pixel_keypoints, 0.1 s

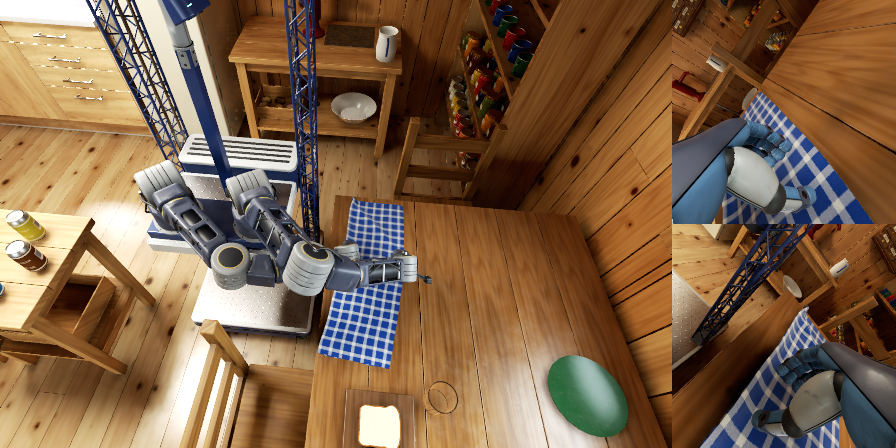R 36 122 1221, -3 59 81, 19 -79 58, 44, tips 13 11 104, 18 68 105, 3 68 105, -10 68 102. L 222 154 1205, -2 59 81, -19 79 -58, 44, tips 12 -11 104, 18 -67 105, 3 -68 105, -11 -68 102. Camera 1116, 2 -59 -81

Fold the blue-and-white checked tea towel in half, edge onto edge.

R511524506508566503511539508t500499500i500501499m500500500r500499500 L568538508561580504562552509t500501501i500500501m500500500r500500500
